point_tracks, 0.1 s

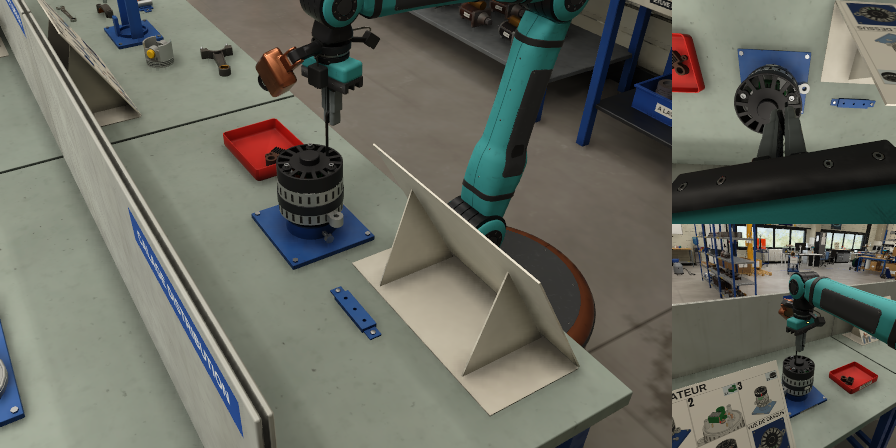R -7 -201 1275, 1 79 62, 72 43 -55, 4. Base. Camera 894, -1 -79 -61
0: (330.5, 55.5, 1.201)
1: (326.5, 113.5, 1.282)
2: (335.8, 118.0, 1.268)
base: (0.000, 0.000, 0.000)

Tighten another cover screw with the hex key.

0: (333.3, 60.6, 1.203)
1: (329.3, 119.4, 1.281)
2: (338.5, 122.0, 1.273)
